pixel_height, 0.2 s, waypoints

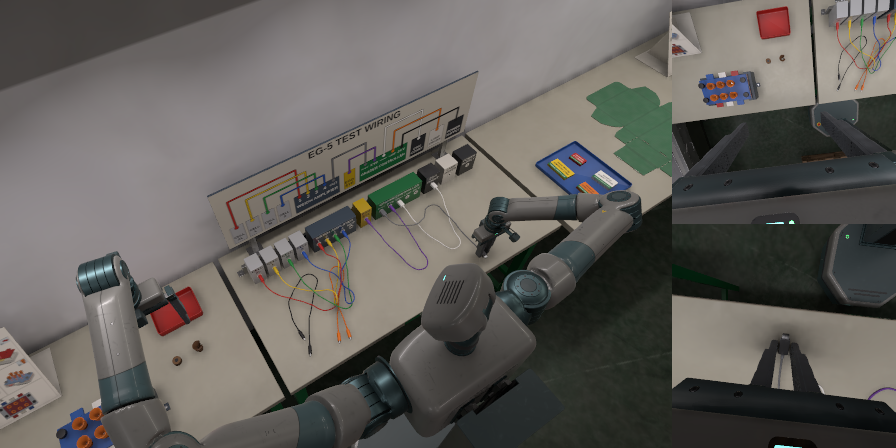R 488 1497 911, 0 100 0, -87 0 -49, 23. L -438 970 394, 0 100 0, 85 0 53, 128. Base. Camera 1513, -3 82 57, 100 4 0

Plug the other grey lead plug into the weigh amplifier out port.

R481251014500500500500 L155333543 B500500500
